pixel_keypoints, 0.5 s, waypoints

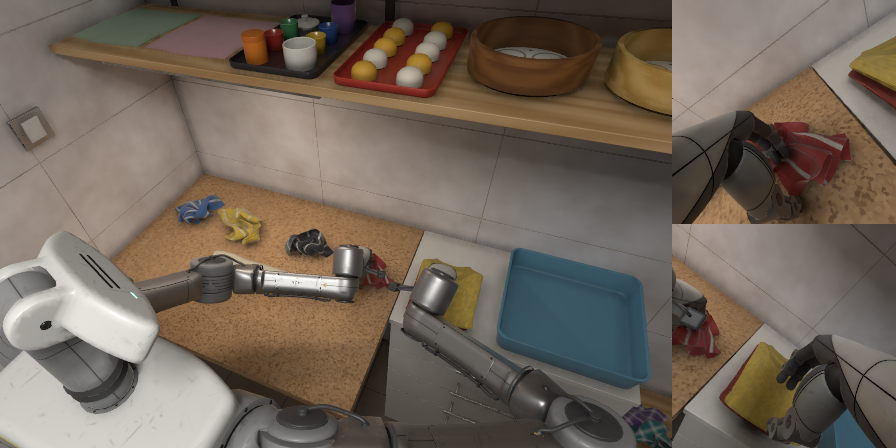R 244 182 1039, 9 65 75, 40 -72 57, 45, tips 14 20 134, 25 81 135, 7 81 136, -11 43 71. L 84 160 1255, 6 69 72, -23 71 -67, 50, tips 13 -18 134, 25 -83 134, 7 -84 135, -11 -43 71. Base. Camera 1806, -5 -72 -69

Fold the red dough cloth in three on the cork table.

R599566500t500500500i500500500m500500500r501500500 L526538506524588508529565502t501494500i500505501m500508500r500500500 B500500500
